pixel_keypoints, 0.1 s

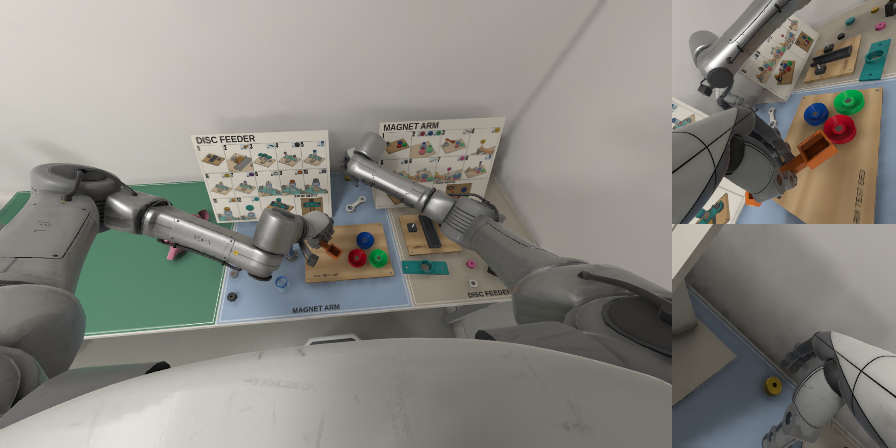R 61 -198 892, 0 54 84, -25 -81 53, 89, tips 10 -2 134, 25 103 136, 7 104 135, -11 44 71. L -45 53 663, -3 52 85, -61 67 -43, 9, tips 17 -38 134, 25 -64 135, 6 -63 135, -11 -47 60. Base. Head -5 57. Camera 693, 0 -54 -84

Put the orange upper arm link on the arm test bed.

R516388500t500500500i500500500m500500500r500500500 L485482514484519514489513507t502473489i498513495m500513494r500501500
